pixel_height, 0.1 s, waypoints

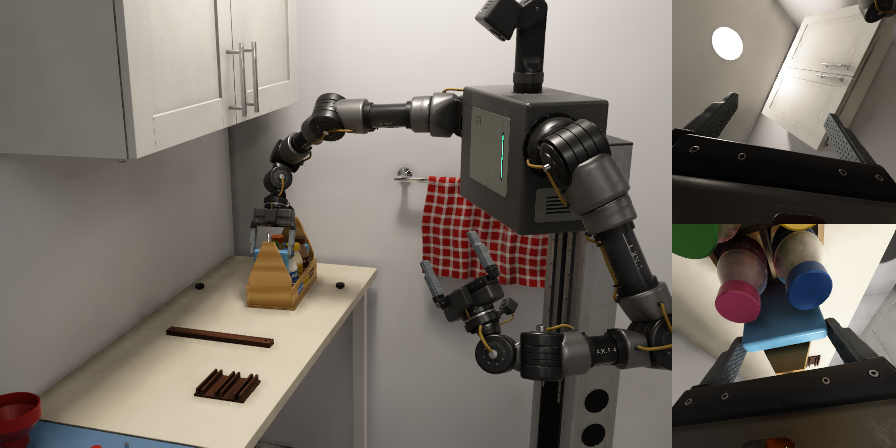R -192 657 2002, -9 90 -43, 98 0 -21, 100. L 210 446 1338, -37 -76 53, -66 62 43, 110. Base. Camera 824, 0 28 96, 100 1 0

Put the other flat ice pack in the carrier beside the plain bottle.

R271251166501500500490 L449251378500500500500 B500500500
